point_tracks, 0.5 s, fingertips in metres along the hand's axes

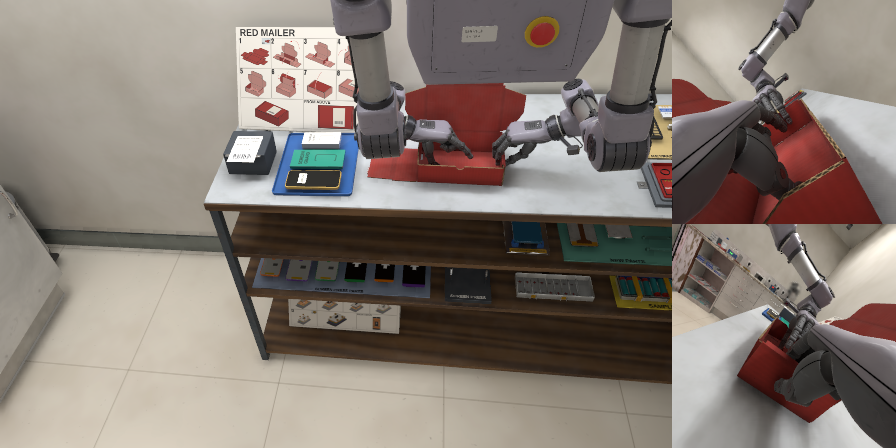R 441 -165 1440, -32 61 72, -93 -34 -14, 4, tips 14 39 123, 21 58 125, 5 58 125, -12 43 56, -28 40 51. L 311 -174 1469, 56 63 54, -81 30 50, 52, tips 16 -4 123, 25 -97 126, 5 -43 75, -11 -40 66, -27 -38 60. Base. Camera 987, -9 -70 -71
0: (529.0, 127.0, 1.353)
1: (506.5, 162.1, 1.441)
2: (498.4, 158.9, 1.438)
3 thumb: (0.014, 0.039, 0.123)
4 index: (0.021, 0.058, 0.125)
5 middle: (0.005, 0.058, 0.125)
6 ring: (-0.012, 0.043, 0.056)
7 little: (-0.028, 0.040, 0.051)
10: (429.8, 125.9, 1.405)
11: (438.7, 162.9, 1.487)
12: (463.1, 153.3, 1.452)
13 thumb: (0.016, -0.004, 0.123)
14 index: (0.025, -0.097, 0.126)
15 middle: (0.005, -0.043, 0.075)
16 ring: (-0.011, -0.040, 0.066)
17 little: (-0.027, -0.038, 0.060)
base: (0.000, 0.000, 0.000)

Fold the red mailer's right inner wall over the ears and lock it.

0: (524.4, 124.7, 1.350)
1: (506.0, 161.0, 1.439)
2: (498.9, 158.9, 1.437)
3 thumb: (0.021, 0.072, 0.106)
4 index: (0.019, 0.038, 0.116)
5 middle: (0.005, 0.036, 0.110)
7 little: (-0.028, 0.040, 0.052)
10: (429.9, 128.5, 1.407)
11: (436.9, 166.7, 1.493)
12: (467.6, 153.8, 1.446)
13 thumb: (0.016, 0.015, 0.120)
15 middle: (0.005, -0.043, 0.074)
